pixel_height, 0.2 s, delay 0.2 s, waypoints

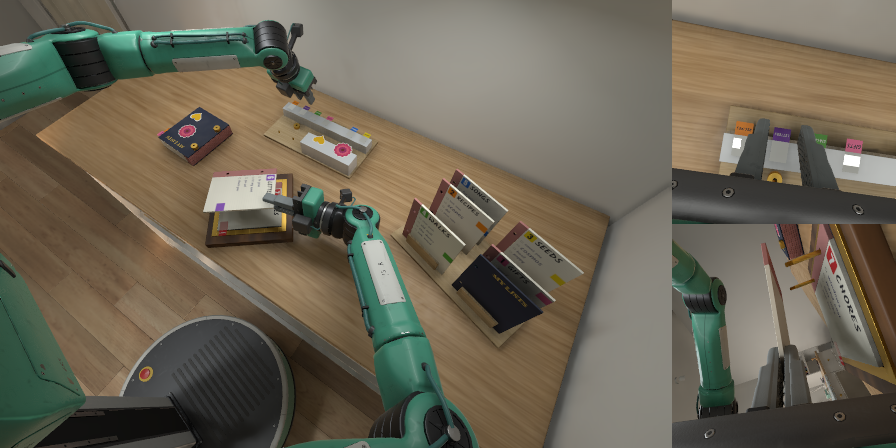R -158 567 377, -93 6 37, 0 98 -18, 3. L -101 586 730, 23 91 35, 83 0 -55, 27. Base. Camera 659, -2 87 49, 100 3 0

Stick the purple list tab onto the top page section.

R270200091500500500497 L305096073500500500500 B500500500
